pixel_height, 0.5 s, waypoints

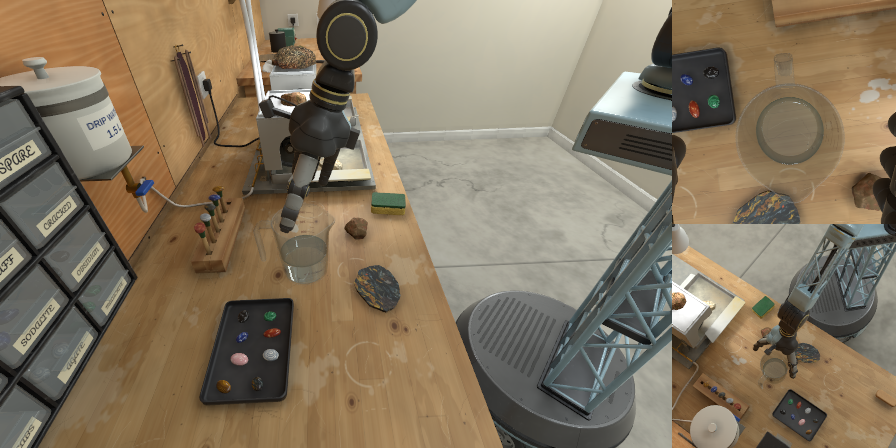R -74 335 515, -32 95 1, 15 5 99, 152, tips 0 -90 176, 30 88 178, 0 88 178, -30 88 178. Camera 530, -1 63 78, 100 2 0

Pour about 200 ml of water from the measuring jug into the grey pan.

R299193190505506502500t500500500i500500500m500500500r500500500
